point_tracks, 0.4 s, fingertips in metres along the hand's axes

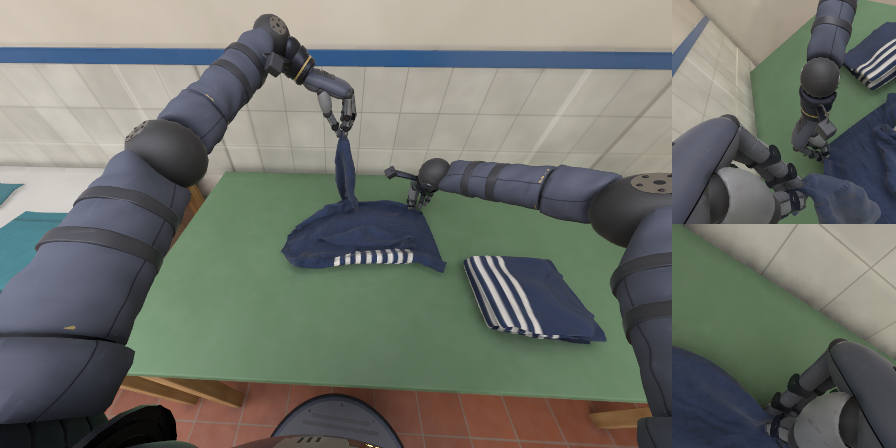R 248 -63 742, 1 67 74, 27 -71 65, 0, tips 15 40 125, 22 51 126, 6 49 126, -13 47 122, -28 49 109. L 15 -229 547, 20 68 71, -98 10 17, 0, tips 18 -40 125, 23 -53 126, 8 -50 127, -13 -47 121, -27 -49 109. Head 7 46. Camera 521, 0 -70 -72
0: (419.7, 173.6, 0.653)
1: (409.8, 205.9, 0.735)
2: (410.1, 202.0, 0.748)
3 thumb: (0.015, 0.040, 0.125)
4 index: (0.022, 0.051, 0.126)
5 middle: (0.006, 0.049, 0.126)
6 ring: (-0.013, 0.047, 0.122)
7 little: (-0.028, 0.049, 0.109)
10: (330.6, 72.6, 0.463)
11: (337.0, 130.0, 0.549)
12: (345.0, 128.6, 0.546)
13 thumb: (0.018, -0.040, 0.125)
14 index: (0.023, -0.053, 0.126)
15 middle: (0.008, -0.050, 0.127)
16 ring: (-0.013, -0.047, 0.121)
17 little: (-0.027, -0.049, 0.109)
head: (0.122, 0.798)

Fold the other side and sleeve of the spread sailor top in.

0: (420.5, 174.2, 0.642)
1: (410.4, 205.9, 0.728)
2: (410.9, 201.5, 0.741)
3 thumb: (0.019, 0.075, 0.107)
4 index: (0.019, 0.031, 0.117)
5 middle: (0.005, 0.038, 0.120)
6 ring: (-0.013, 0.048, 0.122)
7 little: (-0.028, 0.050, 0.109)
10: (328.3, 72.2, 0.441)
11: (332.1, 132.7, 0.527)
12: (340.2, 132.5, 0.521)
13 thumb: (0.019, -0.076, 0.107)
14 index: (0.019, -0.034, 0.117)
15 middle: (0.005, -0.038, 0.120)
